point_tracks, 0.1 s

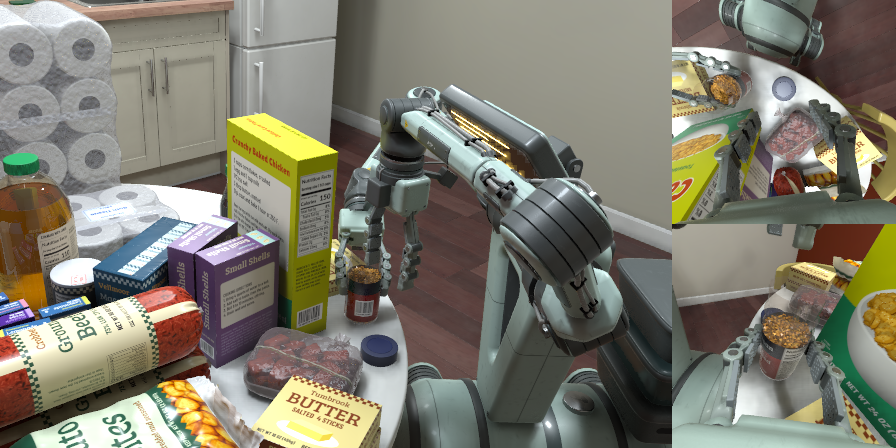R 49 107 1197, 1 74 -67, -100 -3 -5, 59. L 82 67 1048, -7 89 45, 55 41 -73, 73. Camera 700, 6 -89 -45
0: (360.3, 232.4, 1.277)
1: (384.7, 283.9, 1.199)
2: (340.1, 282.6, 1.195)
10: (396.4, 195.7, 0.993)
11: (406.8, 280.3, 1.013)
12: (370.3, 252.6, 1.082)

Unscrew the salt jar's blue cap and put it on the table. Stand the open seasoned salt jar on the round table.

0: (360.3, 232.4, 1.277)
1: (391.3, 284.1, 1.199)
2: (333.7, 282.4, 1.194)
10: (396.5, 195.5, 0.993)
11: (406.8, 280.1, 1.013)
12: (370.4, 252.4, 1.081)
